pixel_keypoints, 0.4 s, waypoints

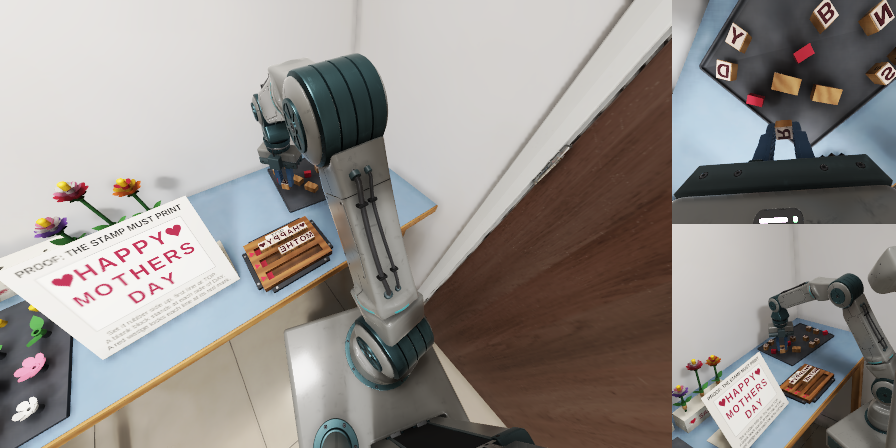R -158 -135 707, -1 62 78, 97 20 -15, 23. Camera 531, 0 -62 -79

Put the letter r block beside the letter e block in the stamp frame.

R438386436443439440450439450
